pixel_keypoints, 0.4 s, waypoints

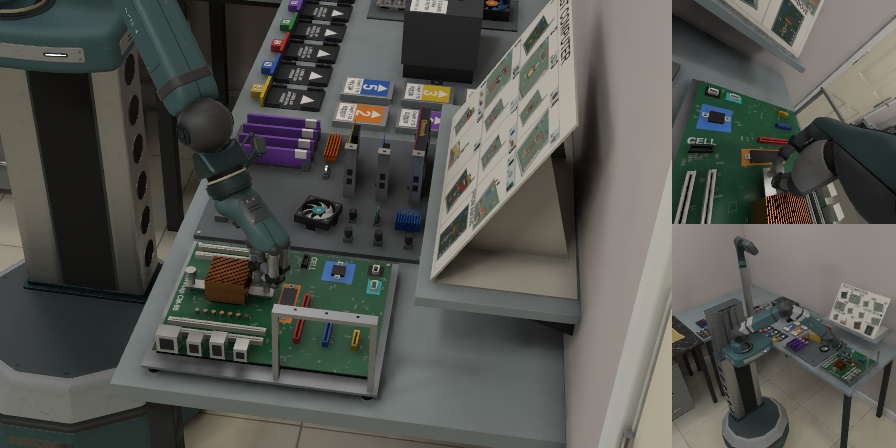R -99 78 1525, -2 80 60, 65 47 -60, 1, tips 9 34 124, 21 57 126, 7 45 70. Base. Camera 1040, 2 -80 -60

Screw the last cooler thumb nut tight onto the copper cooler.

R429479500427575499434583501t510511496i496490496m500500499 B500500500
